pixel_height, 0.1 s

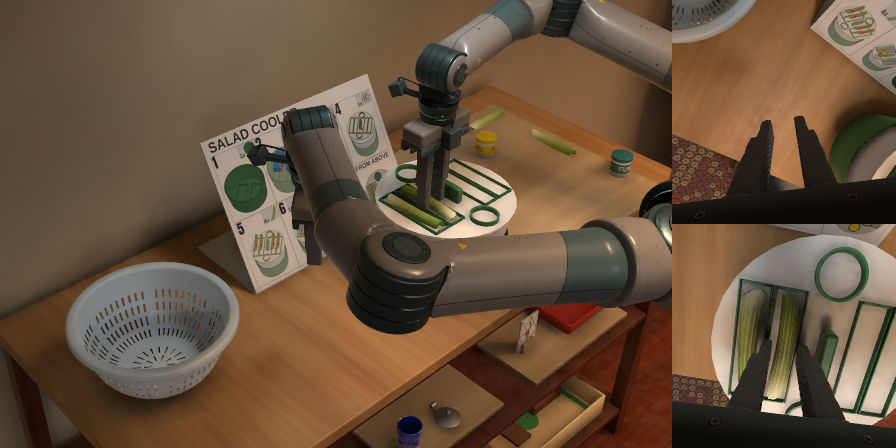R 187 981 1434, 0 100 0, 71 0 70, 29. L -18 956 1240, 3 98 20, 12 -21 97, 26. Base. Camera 1172, 1 59 81, 100 -2 0

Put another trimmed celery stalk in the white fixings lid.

R430195191500500501508 L315249216
